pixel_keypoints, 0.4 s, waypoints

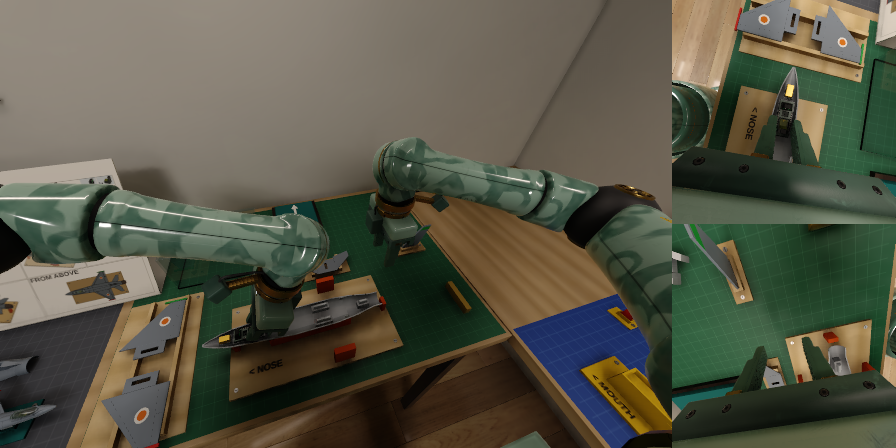R 104 59 518, 0 73 68, 26 66 -71, 49. L -145 180 417, -45 73 51, -27 -66 70, 20. Base. Camera 1289, 0 -73 -68

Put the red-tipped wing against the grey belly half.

R555475500 L426567421405607464409674391 B500500500
